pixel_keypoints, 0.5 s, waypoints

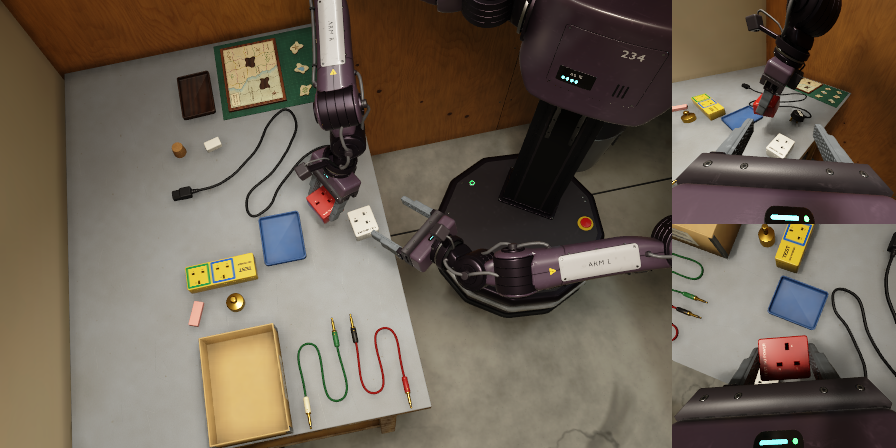R -26 -45 1356, -23 58 78, -60 -72 35, 64. L 114 -10 1274, -70 -45 55, 65 -72 24, 85. Camera 2147, -8 -39 -92

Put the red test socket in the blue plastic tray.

R464450507455513512447469511 L614544484582473485550529485
